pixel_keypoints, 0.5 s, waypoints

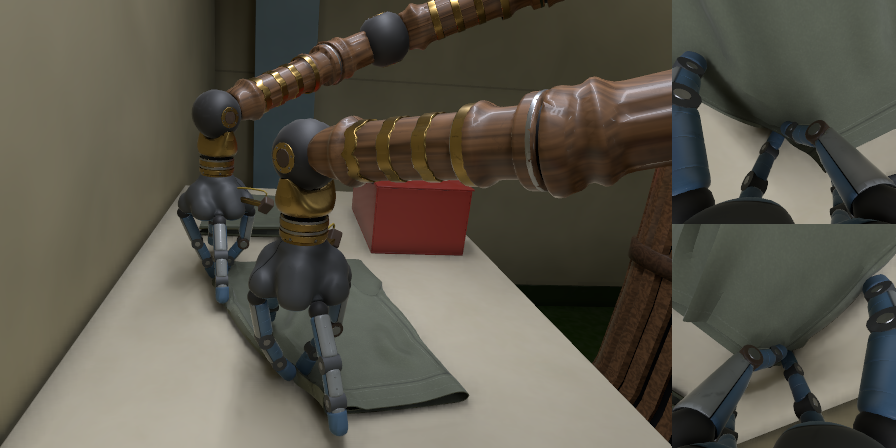R -222 81 969, -7 95 32, -96 2 -28, 0, tips 0 -8 179, 130 0 169, 1 5 182, -130 0 169. L -51 186 689, -6 95 32, 91 -8 41, 0, tips 0 7 178, 129 0 170, 1 -11 181, -130 0 170. Base. Camera 418, 7 -95 -32

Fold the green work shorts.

R382467499390558500376558499t500522485i487500508m499464475r512500507 L468582501471702500457706501t500479486i488500507m499536473r512500506
